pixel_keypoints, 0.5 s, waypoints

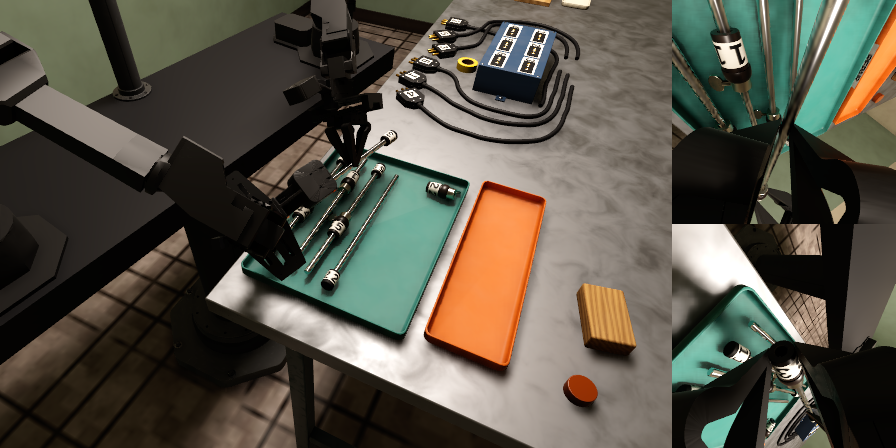R -109 8 680, -8 5 100, -60 -80 -1, 22. L 27 -111 795, 12 98 13, 64 2 -77, 9. Camera 587, 2 -70 -72

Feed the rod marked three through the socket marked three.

R440482532450502526438478527 L503304494516408498508409489
